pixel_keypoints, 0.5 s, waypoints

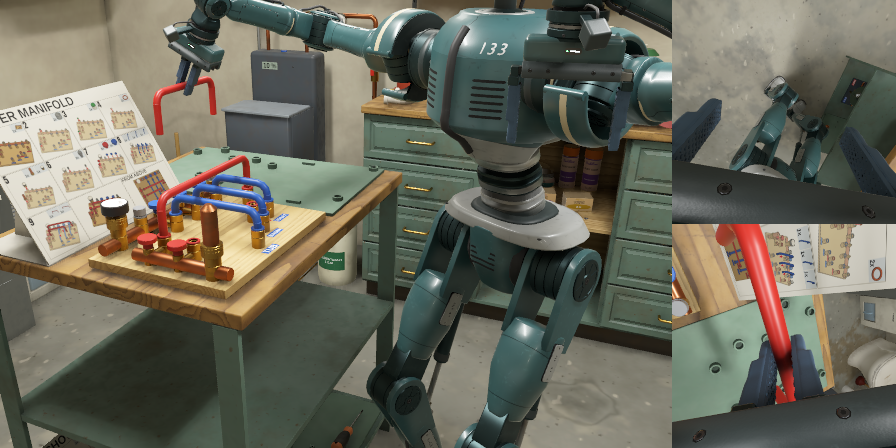R -342 -308 1464, -40 76 52, -82 -55 17, 15. L 283 -110 814, 1 93 38, -95 -12 30, 110. Base. Camera 1399, 0 -92 -39

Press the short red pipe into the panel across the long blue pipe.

R384241376371327381361316381 L736220500 B500500500
